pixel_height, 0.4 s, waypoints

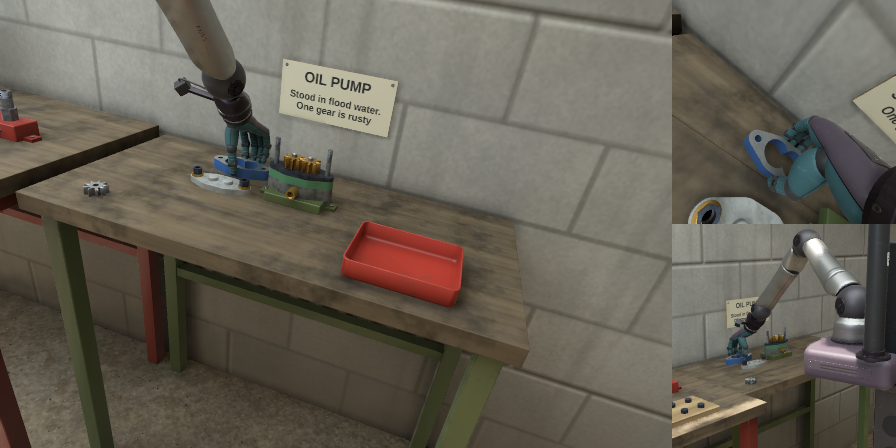R -164 371 909, 0 100 0, 25 0 97, 52, tips 16 15 124, 21 82 125, 4 81 125, -12 79 122, -27 76 109. Base. Camera 389, 7 47 88, 99 -14 0

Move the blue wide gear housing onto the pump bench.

R239164017500500500518t500486499i500511500m500511500r500511500l500512500 B500500500
